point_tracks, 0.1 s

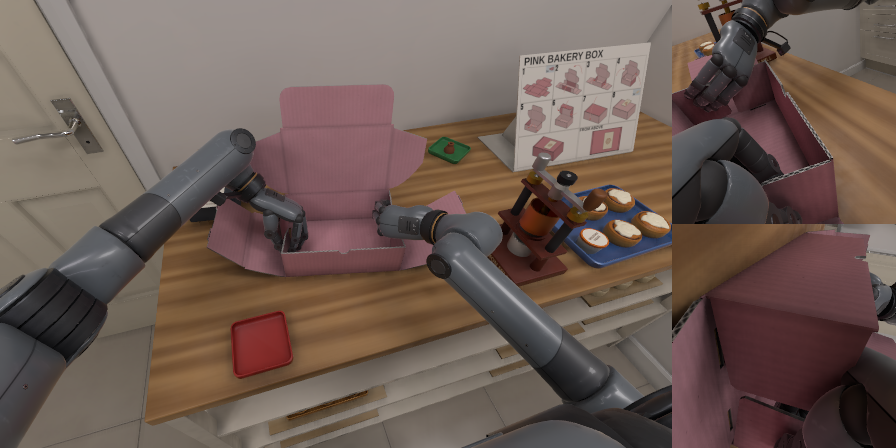R 122 -18 711, -2 -30 95, -100 1 -1, 0, tips 9 39 122, 24 52 124, 6 52 125, -13 52 121. L -100 54 660, 4 90 44, -100 7 -6, 0, tips 16 -38 123, 24 -50 124, 6 -53 125, -13 -55 122. Base. Head -17 47. Camera 1419, 0 -68 -73
0: (399.7, 232.3, 0.596)
1: (392.8, 215.1, 0.711)
2: (384.1, 215.1, 0.711)
3: (0.009, 0.039, 0.122)
4: (0.024, 0.052, 0.124)
5: (0.006, 0.052, 0.125)
6: (-0.013, 0.052, 0.121)
10: (281.0, 195.3, 0.607)
11: (282.8, 249.0, 0.659)
12: (292.3, 248.3, 0.660)
13: (0.016, -0.038, 0.123)
14: (0.024, -0.050, 0.124)
15: (0.006, -0.053, 0.125)
16: (-0.013, -0.055, 0.122)
base: (0.000, 0.000, 0.000)
head: (-0.290, 0.824)

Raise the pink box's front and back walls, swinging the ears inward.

0: (399.9, 237.5, 0.606)
1: (392.3, 220.2, 0.721)
2: (383.7, 220.3, 0.721)
3: (0.020, 0.066, 0.110)
4: (0.023, 0.040, 0.118)
5: (0.006, 0.042, 0.120)
6: (-0.013, 0.047, 0.119)
10: (281.8, 197.9, 0.614)
11: (283.9, 251.6, 0.663)
12: (293.4, 250.7, 0.665)
13: (0.021, -0.066, 0.110)
14: (0.023, -0.034, 0.116)
15: (0.006, -0.045, 0.120)
16: (-0.013, -0.050, 0.120)
head: (-0.289, 0.824)
